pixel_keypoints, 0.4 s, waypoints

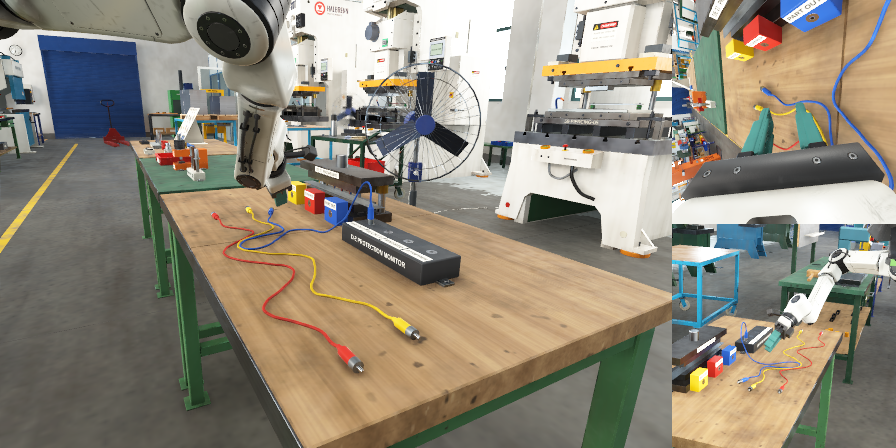R -140 -72 967, -2 41 91, 49 80 -35, 33. Base. Camera 295, 1 -96 -28

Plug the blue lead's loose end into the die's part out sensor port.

R439409544426439529446456547 B500500500
